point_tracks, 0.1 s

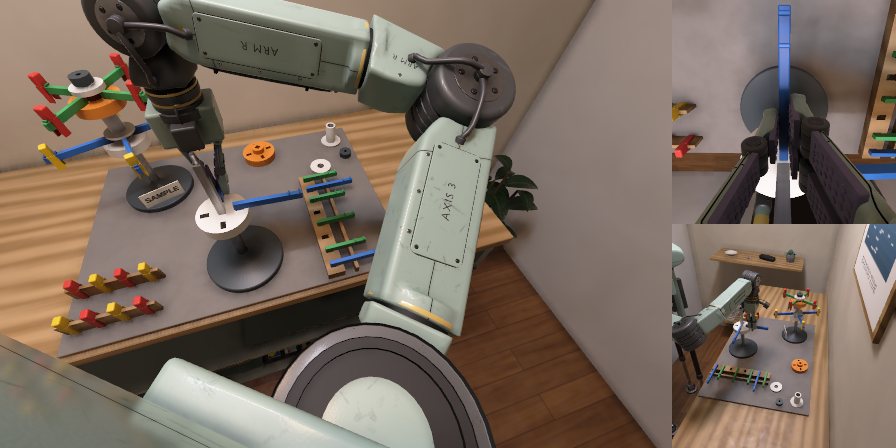R -210 -77 485, -1 59 81, 96 -23 18, 7. Base. Camera 538, 0 -59 -81
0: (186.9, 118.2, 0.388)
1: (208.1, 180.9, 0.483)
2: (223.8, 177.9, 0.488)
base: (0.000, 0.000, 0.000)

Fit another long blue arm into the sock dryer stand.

0: (187.5, 119.1, 0.390)
1: (210.5, 180.9, 0.485)
2: (222.3, 178.6, 0.489)
